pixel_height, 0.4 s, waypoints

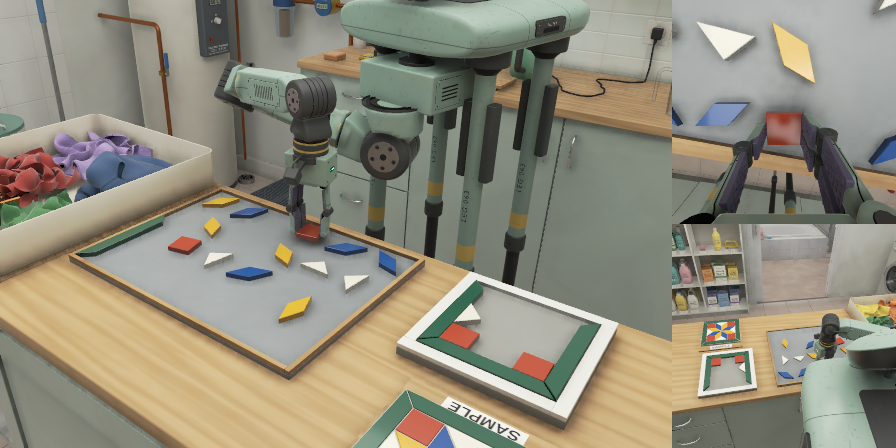R -40 537 1039, 0 100 0, -91 0 42, 43. Base. Camera 576, 1 46 89, 100 -1 0

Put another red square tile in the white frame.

R341218073500505500497 B500500500
